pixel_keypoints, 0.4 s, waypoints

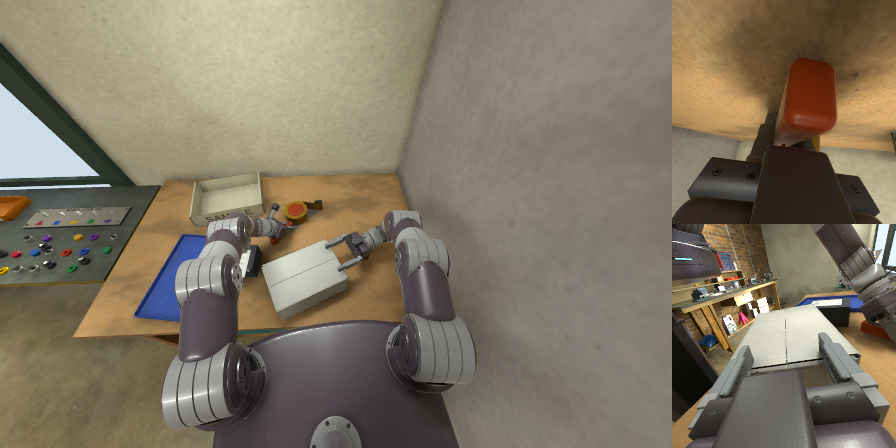R -6 121 846, -89 39 -24, -46 -71 53, 94. L -215 17 1043, 40 2 92, -81 -47 36, 26. Base. Camera 868, 0 -60 -80

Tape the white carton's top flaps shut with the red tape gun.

R525528503505567506491531505 L435503494451501490454505499 B500500500
